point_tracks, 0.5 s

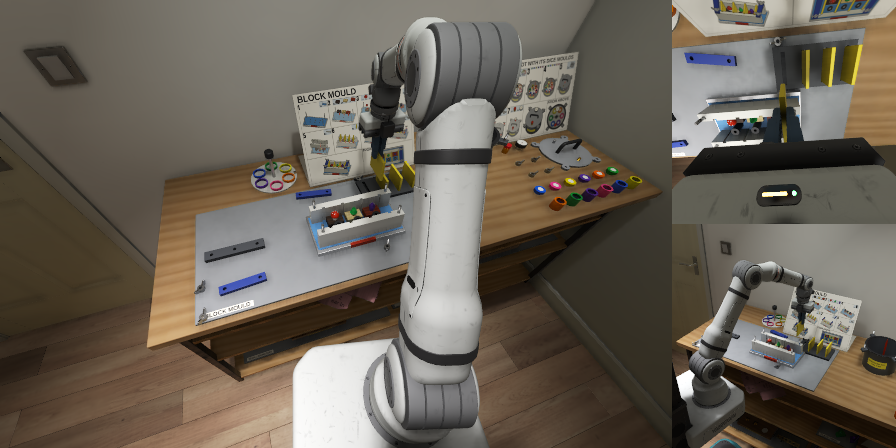R 120 -205 784, 0 63 77, 95 -24 20, 7. Base. Camera 678, 0 -63 -77
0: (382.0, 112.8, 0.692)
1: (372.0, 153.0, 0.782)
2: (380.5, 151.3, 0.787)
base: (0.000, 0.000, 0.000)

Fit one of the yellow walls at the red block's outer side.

0: (393.1, 141.3, 0.664)
1: (382.6, 179.4, 0.754)
2: (389.1, 178.0, 0.758)
